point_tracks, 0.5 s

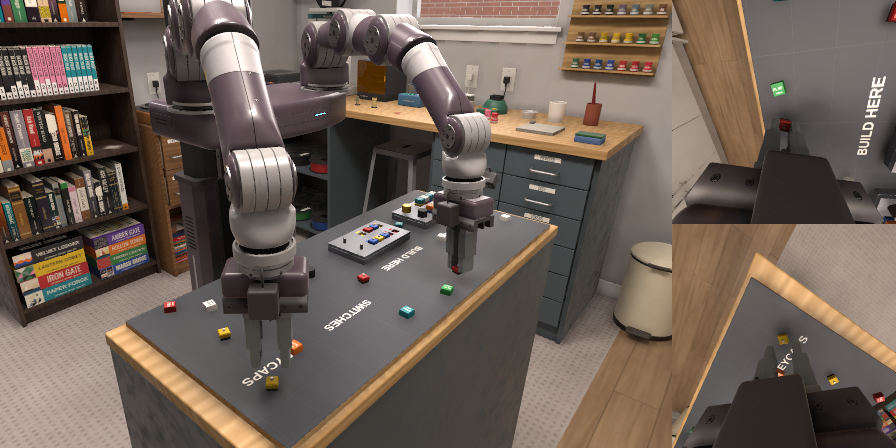R -80 159 590, 0 92 39, -100 1 -3, 24. L 219 68 841, 5 95 31, -54 -24 81, 14. Base. Camera 1283, 1 -92 -40
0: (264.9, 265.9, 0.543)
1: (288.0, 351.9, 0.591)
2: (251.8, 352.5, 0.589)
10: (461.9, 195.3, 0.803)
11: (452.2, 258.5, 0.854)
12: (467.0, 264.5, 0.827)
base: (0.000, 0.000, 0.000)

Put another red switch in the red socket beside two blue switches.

0: (264.6, 265.6, 0.543)
1: (287.8, 351.6, 0.591)
2: (251.6, 352.3, 0.589)
10: (424.8, 168.7, 0.865)
11: (417.6, 229.3, 0.914)
12: (426.1, 232.1, 0.899)
